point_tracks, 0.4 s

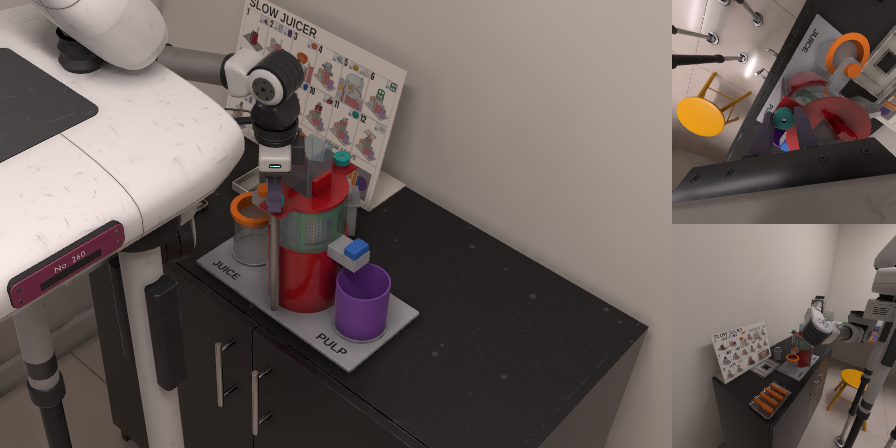R -98 -42 1566, -5 75 66, -4 -66 75, 27. Base. Camera 1267, 5 -75 -66
0: (274.2, 135.4, 1.487)
1: (273.6, 206.2, 1.548)
2: (273.7, 187.3, 1.584)
base: (0.000, 0.000, 0.000)

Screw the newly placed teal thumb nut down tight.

0: (274.5, 135.3, 1.487)
1: (274.3, 209.1, 1.543)
2: (274.0, 184.1, 1.590)
